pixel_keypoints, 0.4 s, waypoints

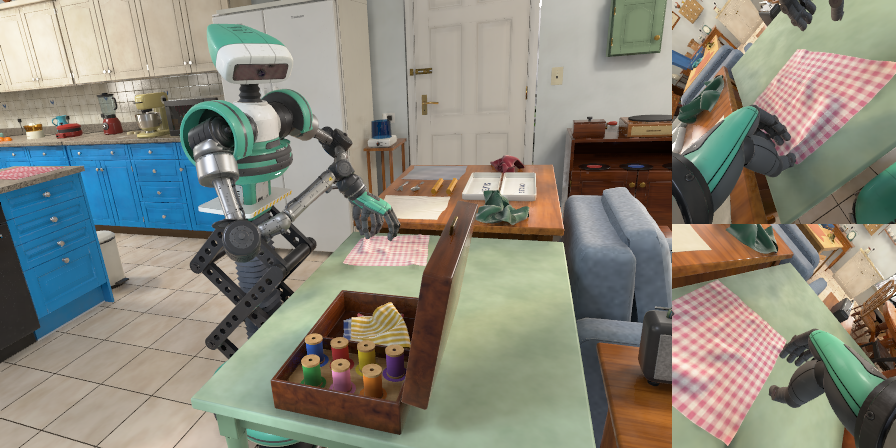R 124 30 1354, 5 94 33, 99 -1 -11, 48, tips 15 16 125, 21 78 125, 4 79 125, -13 79 121, -28 81 109. L 104 27 1568, 8 94 33, -85 -11 51, 20, tips 15 -29 125, 21 -64 125, 4 -64 125, -13 -65 122, -27 -67 109. Base. Camera 564, -9 -94 -32

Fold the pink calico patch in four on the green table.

R541456501529516502555516501t500500500i500500500m500500500r500500500l500500500 L528461500523511502536514498t500501500i500500500 B500500500
